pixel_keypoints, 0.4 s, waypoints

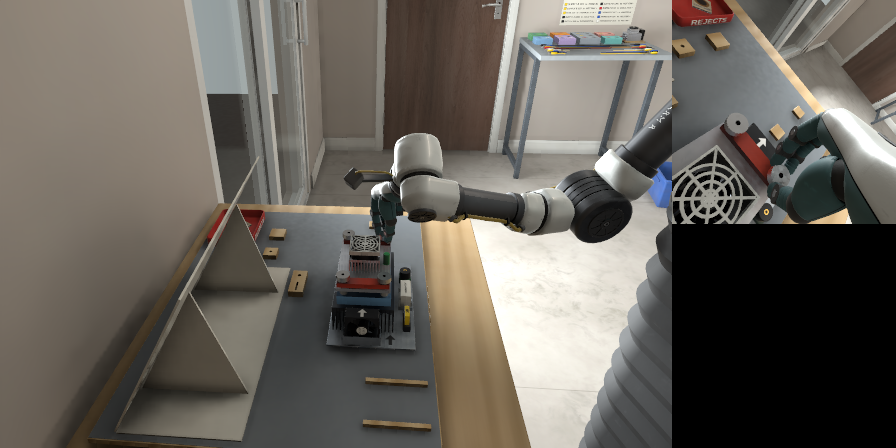R 96 17 957, 3 86 51, -24 -49 84, 14, tips 14 32 124, 23 60 125, 5 61 125, -10 43 56, -22 42 51. Base. Camera 1466, -2 -85 -52

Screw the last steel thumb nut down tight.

R549429500551521492544502508t501490500i500512500m500510500r500500502l500499501 B500500500
